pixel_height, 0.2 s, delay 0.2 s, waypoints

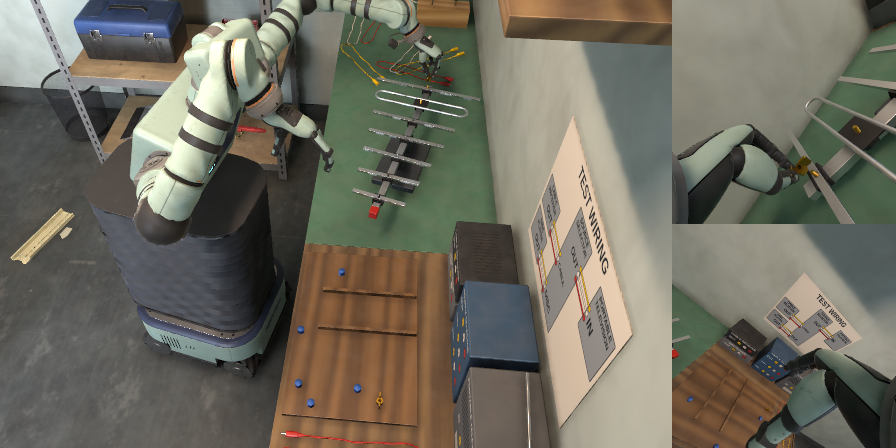R -64 680 741, 0 100 0, 95 0 -30, 81, tips 13 -10 103, 18 89 104, 3 90 105. L 277 992 1443, 8 100 -4, -94 9 34, 0, tips 13 -34 104, 14 -44 105, 5 -38 53. Base. Camera 1134, 0 76 65, 100 1 0

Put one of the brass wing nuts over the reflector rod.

R300158453500500500500t500500500i500500500 L430073144501499500501t502490496i502510496m500500500 B500499500
